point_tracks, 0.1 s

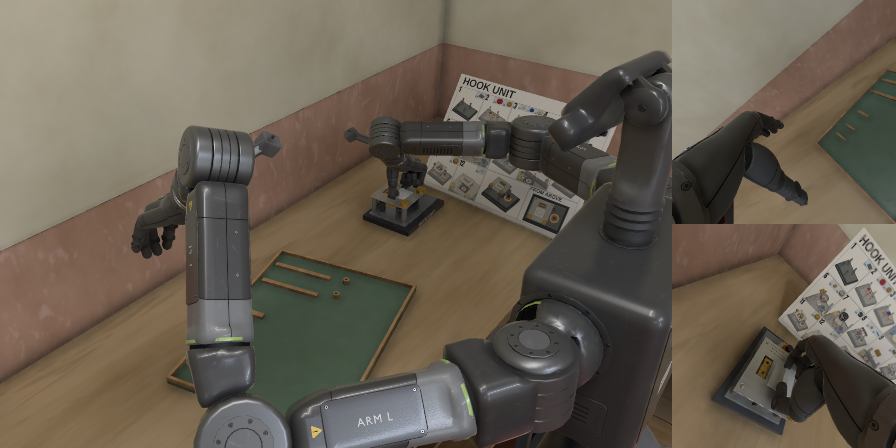R 156 -71 1520, 1 84 55, 58 -45 67, 12, tips 17 28 106, 17 65 108, 6 45 63, -10 43 55, -22 42 50. L -203 48 877, 1 83 55, 78 34 -53, 96, tips 15 12 123, 21 -106 124, 4 -106 125, -13 -107 122, -28 -104 102. Base. Camera 845, -1 -84 -55
0: (401.9, 148.7, 1.454)
1: (396.3, 196.4, 1.509)
2: (403.2, 190.9, 1.530)
3: (0.017, 0.028, 0.106)
4: (0.017, 0.065, 0.108)
5: (0.006, 0.045, 0.063)
6: (-0.010, 0.043, 0.055)
7: (-0.022, 0.042, 0.050)
10: (175.6, 182.7, 0.811)
11: (217.0, 273.9, 0.846)
12: (162.3, 243.1, 0.908)
13: (0.015, 0.012, 0.123)
14: (0.021, -0.106, 0.124)
15: (0.004, -0.106, 0.125)
16: (-0.013, -0.107, 0.122)
17: (-0.028, -0.104, 0.102)
base: (0.000, 0.000, 0.000)

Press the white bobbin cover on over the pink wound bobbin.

0: (402.0, 151.0, 1.457)
1: (397.7, 197.5, 1.516)
2: (402.0, 194.0, 1.530)
3: (0.017, 0.033, 0.104)
4: (0.018, 0.058, 0.105)
6: (-0.010, 0.044, 0.055)
7: (-0.021, 0.041, 0.051)
10: (175.6, 182.7, 0.811)
11: (217.0, 273.9, 0.846)
12: (162.3, 243.1, 0.907)
